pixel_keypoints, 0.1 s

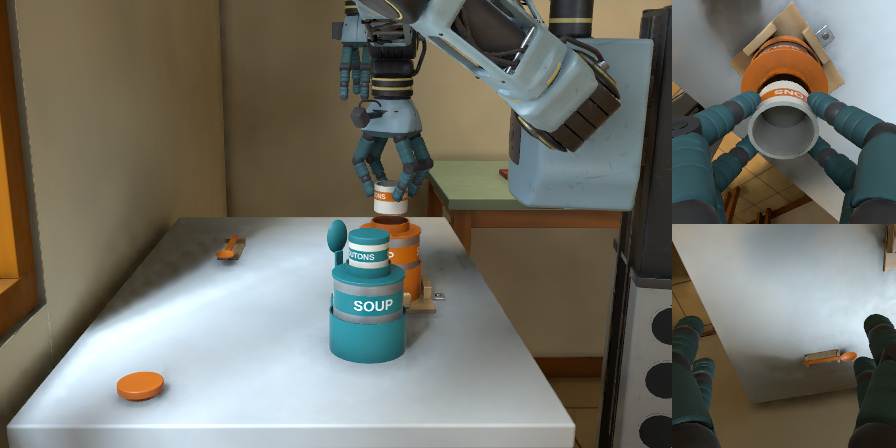R 46 -249 1350, 0 97 25, -20 25 -95, 112, tips 19 -66 131, 19 66 131, -19 66 131, -19 -66 131. L 82 -54 1084, 1 97 26, -78 -16 61, 31, tips 19 24 130, 19 -24 131, -19 -24 131, -19 23 130. Base. Camera 396, 0 -97 -25

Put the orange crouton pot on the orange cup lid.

R524200500529296500517303500 L555327502544446497564450505t500488497i500519493m500519493r500481493 B500500500
